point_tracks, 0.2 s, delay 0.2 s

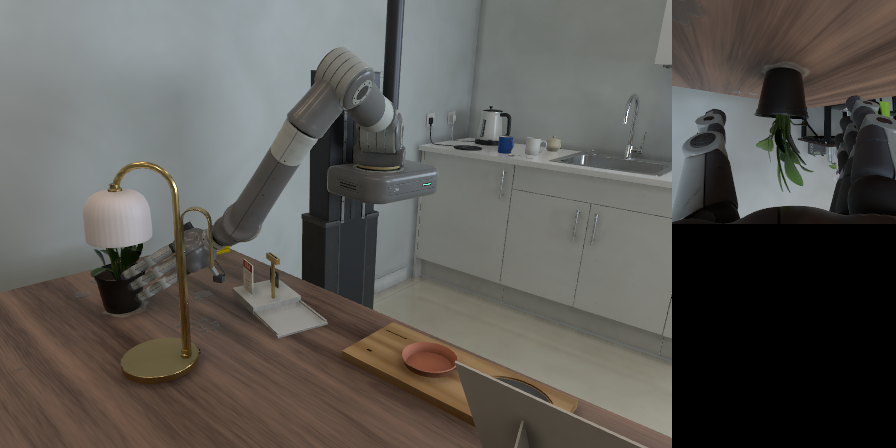R -443 116 1282, -82 43 37, -26 28 -92, 152, tips 0 -93 176, 30 90 178, 0 90 178, -30 91 178. Base. Camera 616, 3 -96 -29
0: (192.6, 249.5, 1.238)
1: (176.8, 257.4, 1.361)
2: (136.6, 282.7, 1.203)
3: (0.000, -0.093, 0.176)
4: (0.030, 0.090, 0.178)
5: (0.000, 0.090, 0.178)
6: (-0.030, 0.091, 0.178)
base: (0.000, 0.000, 0.000)

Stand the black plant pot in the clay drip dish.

0: (184.5, 249.1, 1.250)
1: (167.2, 255.8, 1.370)
2: (127.7, 280.5, 1.210)
5: (0.000, 0.091, 0.179)
base: (0.000, 0.000, 0.001)
